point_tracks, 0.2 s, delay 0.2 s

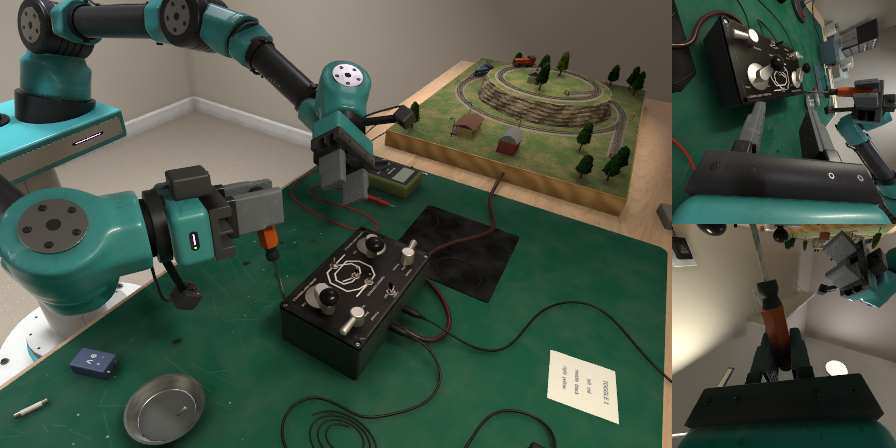R -74 -23 475, 87 -22 43, -49 -39 78, 17. L 12 -53 650, 1 87 -50, -60 -40 -70, 44. Camera 465, 4 -80 -60
0: (145.0, 227.4, 0.423)
1: (271.7, 207.8, 0.460)
2: (258.7, 195.4, 0.489)
10: (342.2, 123.5, 0.709)
11: (330.0, 176.0, 0.627)
12: (356.0, 196.1, 0.672)

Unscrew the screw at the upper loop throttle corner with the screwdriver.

0: (143.3, 216.6, 0.424)
1: (268.9, 198.6, 0.461)
2: (263.1, 191.5, 0.478)
10: (342.2, 123.8, 0.709)
11: (330.0, 176.4, 0.627)
12: (356.0, 196.5, 0.672)
